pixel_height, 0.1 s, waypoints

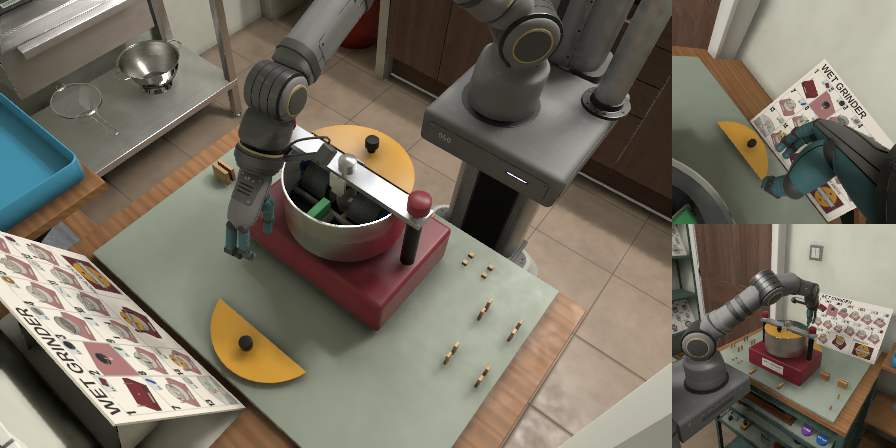R -111 633 434, 4 100 3, -53 5 -85, 35, tips 13 16 105, 20 63 106, 6 63 105. Base. Camera 828, 0 81 59, 100 0 0

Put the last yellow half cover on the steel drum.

R249272162499535503499t500500500m500500500 B500500500
